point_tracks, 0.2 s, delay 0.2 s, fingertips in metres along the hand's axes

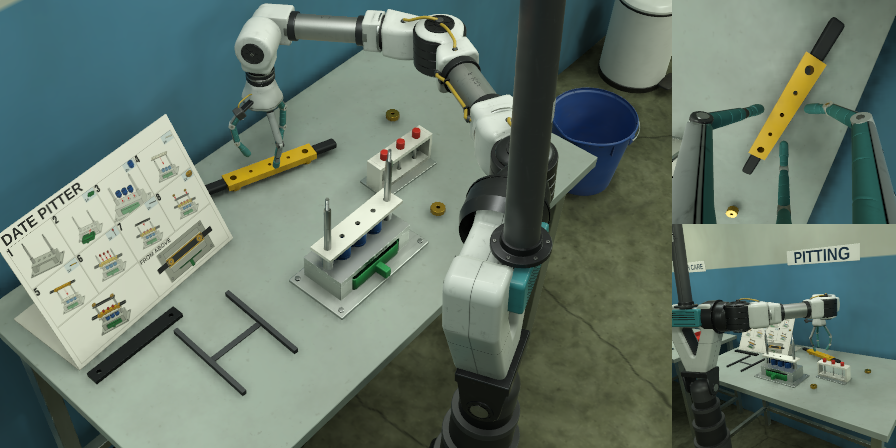R -150 -157 2102, 1 68 73, -48 -64 60, 70, tips 0 -41 199, 36 21 199, -36 20 199. Base. Camera 1503, 0 -68 -74
0: (262.5, 109.0, 2.015)
1: (275.4, 163.5, 2.075)
2: (257.5, 139.2, 2.129)
3 thumb: (0.000, -0.041, 0.199)
4 index: (0.036, 0.021, 0.199)
5 middle: (-0.036, 0.020, 0.199)
base: (0.000, 0.000, 0.000)

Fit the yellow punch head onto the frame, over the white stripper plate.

0: (262.1, 111.6, 2.025)
1: (274.4, 165.6, 2.087)
2: (256.6, 140.9, 2.140)
4 index: (0.036, 0.020, 0.199)
5 middle: (-0.036, 0.021, 0.199)
